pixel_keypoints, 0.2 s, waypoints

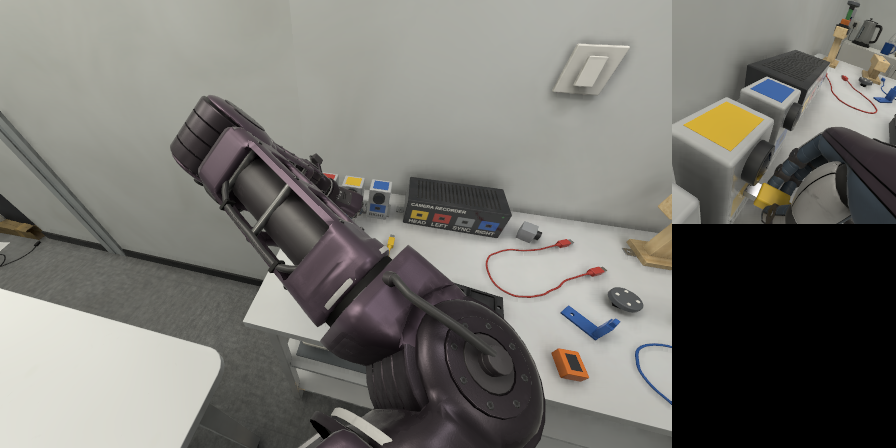R 41 -38 718, 8 35 93, 98 12 -13, 12, tips 12 26 105, 20 49 106, 6 51 105, -8 36 47, -18 35 43. Base. Head -54 45. Camera 521, 0 -71 -70

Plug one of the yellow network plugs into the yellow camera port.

R510436508509474500516476499t503515495i499492497m499494498r500500500l500500500 B500500500
